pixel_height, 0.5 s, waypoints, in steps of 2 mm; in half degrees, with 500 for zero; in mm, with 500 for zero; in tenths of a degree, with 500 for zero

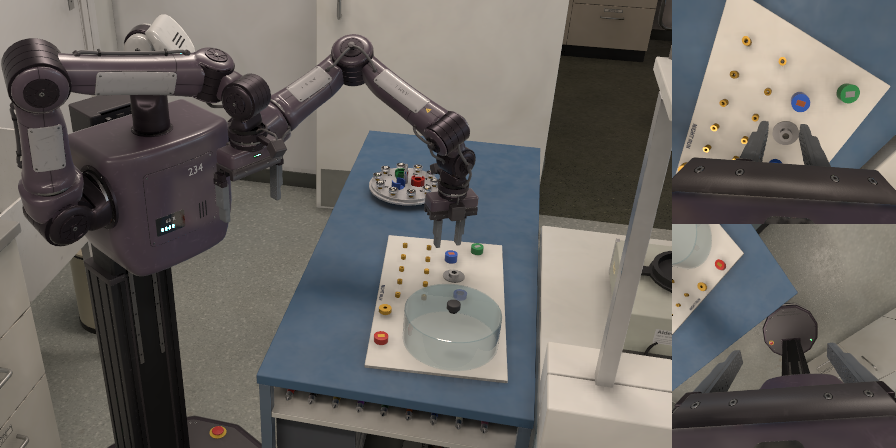R -147 736 1308, 0 100 0, -71 0 -71, 110. L 269 989 1596, 0 100 0, 97 0 24, 39. Base. Camera 1952, 1 51 86, 100 -1 0

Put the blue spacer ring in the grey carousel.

R250202608500500500500 L461280465499500500500 B500500500
